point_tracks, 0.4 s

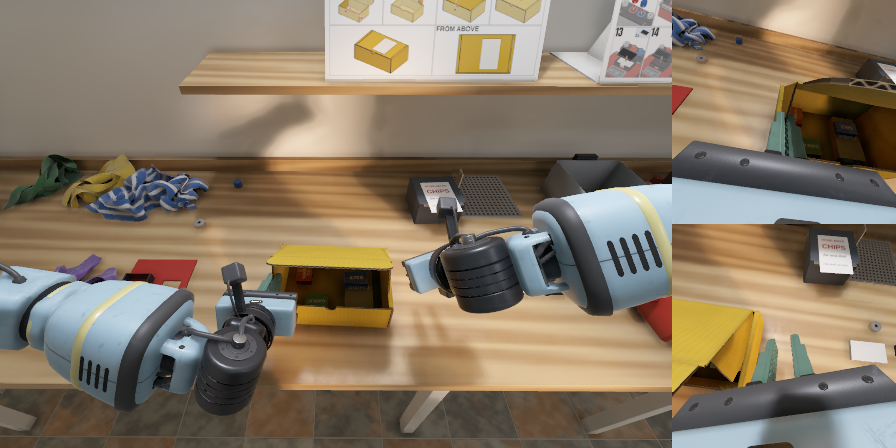R 162 67 549, -2 5 100, 95 -32 3, 20. L -112 102 544, 4 -31 95, 100 5 -3, 2. Base. Head 0 46. Camera 570, 0 -70 -71
0: (449.3, 265.6, 0.430)
1: (413.2, 263.1, 0.549)
2: (433.5, 256.0, 0.550)
10: (253.0, 320.7, 0.430)
11: (279.1, 280.0, 0.543)
12: (267.2, 279.3, 0.544)
base: (0.000, 0.000, 0.000)
head: (-0.001, 0.795)

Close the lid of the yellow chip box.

0: (442.0, 223.1, 0.463)
1: (412.5, 244.4, 0.577)
2: (429.6, 234.3, 0.582)
10: (253.1, 320.9, 0.430)
11: (278.6, 279.8, 0.544)
12: (267.6, 279.2, 0.544)
